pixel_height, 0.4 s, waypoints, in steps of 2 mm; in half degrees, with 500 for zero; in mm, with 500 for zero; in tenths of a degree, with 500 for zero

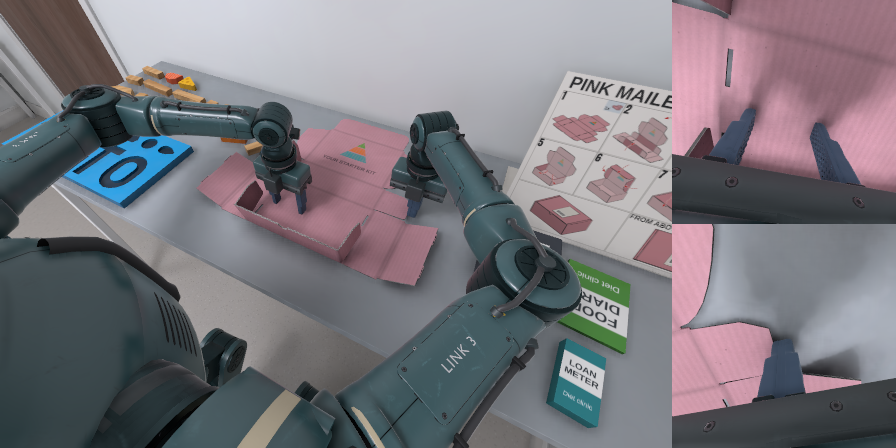R 166 528 437, 2 100 -1, 88 -3 -47, 0. L -115 528 464, 0 100 0, 88 0 -47, 59. Base. Camera 1303, -1 80 61, 100 1 0

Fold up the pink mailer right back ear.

R409198402500499501501 L289206381500500501501 B500500500
